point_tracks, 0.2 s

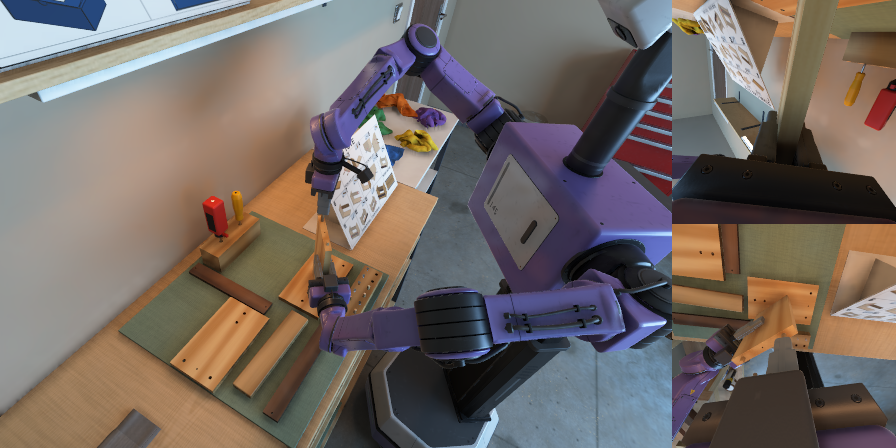R -30 -37 854, -10 71 70, 19 -67 72, 0. L -35 95 909, -18 -70 69, -98 5 -21, 20. Base. Camera 874, 9 -71 -70
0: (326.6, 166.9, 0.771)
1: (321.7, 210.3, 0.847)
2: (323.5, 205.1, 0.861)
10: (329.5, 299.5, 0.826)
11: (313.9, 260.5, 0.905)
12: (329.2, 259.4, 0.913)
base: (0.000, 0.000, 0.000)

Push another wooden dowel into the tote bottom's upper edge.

0: (325.6, 171.0, 0.778)
1: (321.0, 213.7, 0.854)
2: (322.8, 208.3, 0.869)
10: (329.4, 300.8, 0.828)
11: (317.5, 261.4, 0.909)
12: (325.6, 260.8, 0.913)
